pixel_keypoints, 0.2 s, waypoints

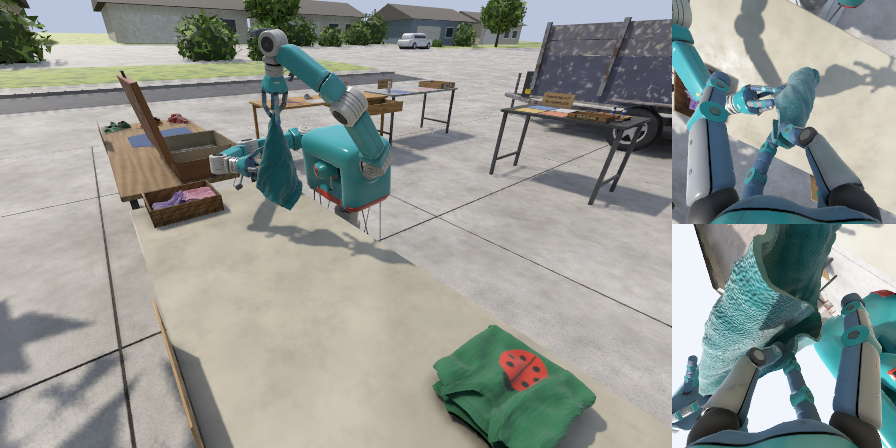R -246 -210 1189, 97 11 -21, 24 -47 85, 0, tips 0 -7 125, 78 0 121, 0 5 127, -80 0 120. L -206 -372 1079, -9 79 61, 96 -9 26, 0, tips 0 2 124, 76 0 122, 0 -11 125, -83 0 119. Base. Camera 640, -1 -87 -49

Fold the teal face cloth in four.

R405410502432416502434413502t500522486i498500501m500469479r503500502 L438279501442335500436335500t500482488i500500500m500527482r498500498 B500500500
